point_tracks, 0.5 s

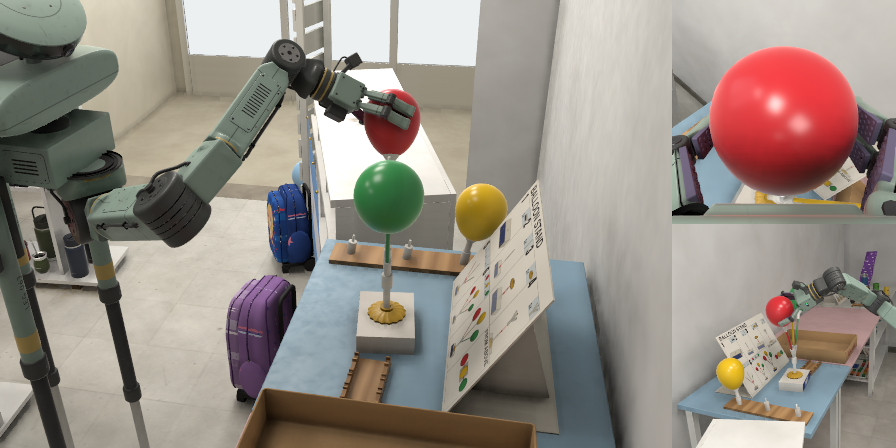R 116 -194 1377, 87 41 26, 31 -5 -95, 107. Base. Camera 877, -2 -87 -48
0: (340.8, 94.2, 1.345)
1: (382.8, 128.3, 1.437)
2: (408.1, 116.5, 1.316)
base: (0.000, 0.000, 0.000)

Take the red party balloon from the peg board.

0: (340.4, 99.9, 1.346)
1: (382.9, 133.4, 1.435)
2: (407.1, 122.6, 1.319)
